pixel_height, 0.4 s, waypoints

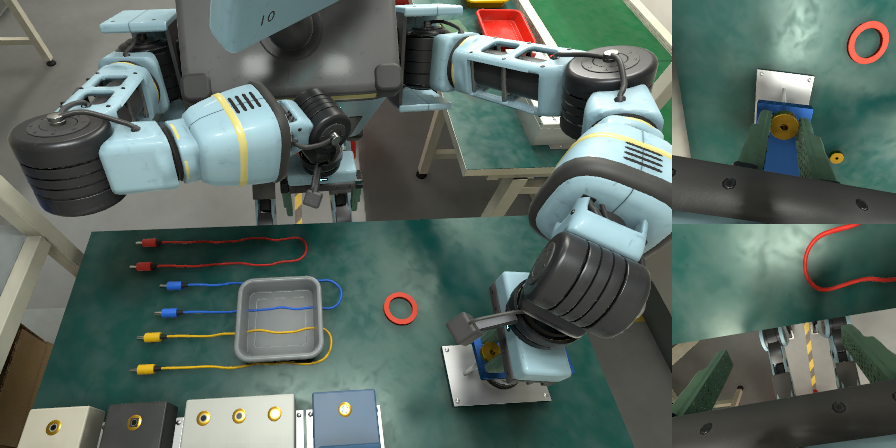R -13 597 436, 1 100 0, -99 1 -11, 110. L 216 510 142, -1 100 0, 5 0 100, 25. Base. Camera 644, 2 83 55, 100 -2 0

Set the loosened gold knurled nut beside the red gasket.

R321205047 L492350137501435500475 B500500500
